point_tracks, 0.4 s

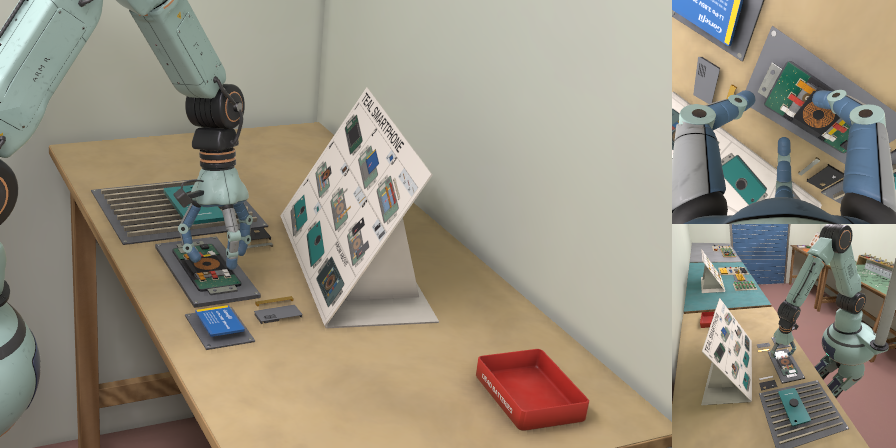R -191 50 1885, 2 97 25, -41 -22 88, 74, tips 0 -45 147, 39 22 147, -39 23 146. Base. Camera 907, 7 -90 -42
0: (218.1, 183.3, 1.855)
1: (230.8, 259.8, 1.843)
2: (212.6, 246.4, 1.926)
3: (0.000, -0.045, 0.147)
4: (0.039, 0.022, 0.147)
5: (-0.039, 0.023, 0.146)
base: (0.000, 0.000, 0.000)

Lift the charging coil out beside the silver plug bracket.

0: (207.8, 182.0, 1.870)
1: (219.9, 258.1, 1.859)
2: (202.4, 244.5, 1.941)
3: (0.000, -0.045, 0.146)
